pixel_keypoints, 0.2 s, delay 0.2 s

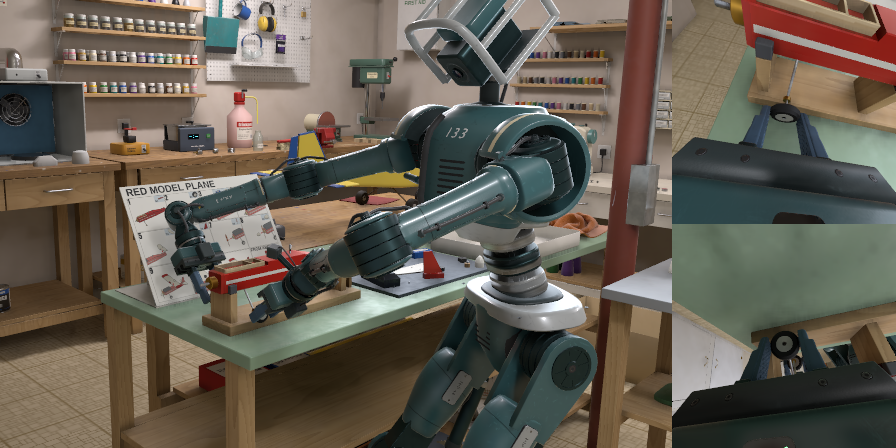R -272 160 1585, 44 85 -29, 70 -12 71, 38. L -149 186 1469, -57 49 65, 70 -13 71, 38. Base. Camera 517, 2 -98 -19

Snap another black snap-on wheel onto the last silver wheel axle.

R360536498372609500389602496 L456594503429630494422633513 B500500500
